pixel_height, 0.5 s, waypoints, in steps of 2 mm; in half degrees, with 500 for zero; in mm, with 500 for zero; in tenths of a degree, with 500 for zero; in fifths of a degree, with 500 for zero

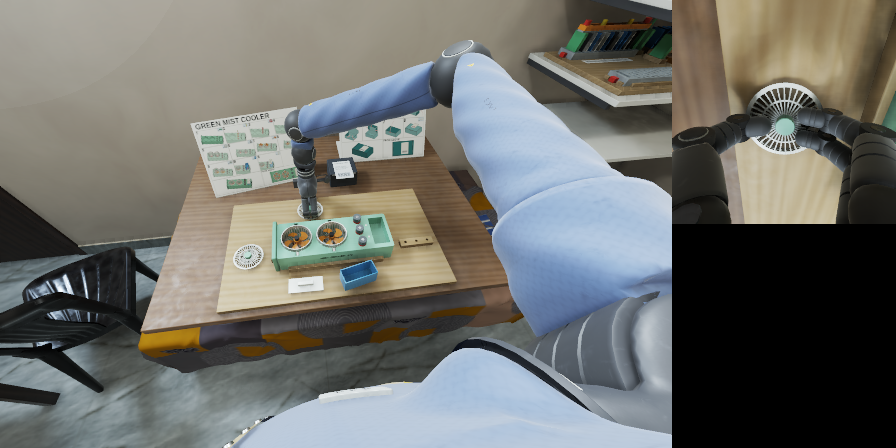R -103 751 709, 0 100 0, 12 0 -99, 29, tips 0 -26 158, 15 25 160, -15 25 160. Base. Head -18 50. Camera 1580, 0 77 64, 100 0 0

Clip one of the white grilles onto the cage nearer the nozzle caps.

R309208415500500500489t500506500i500495500m500495500 B500500500 E499500
